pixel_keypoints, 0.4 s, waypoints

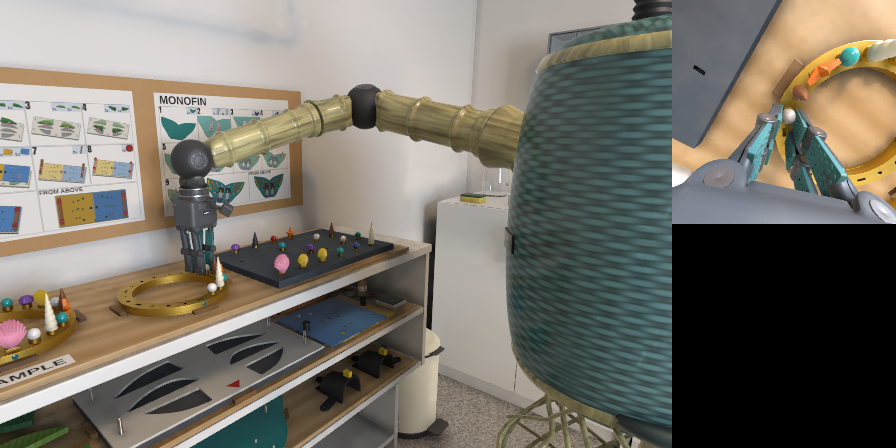R -306 89 963, 0 98 21, -40 19 -90, 16. Base. Camera 1162, 0 -98 -21

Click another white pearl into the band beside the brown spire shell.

R360476499367552492360557507 B500500500
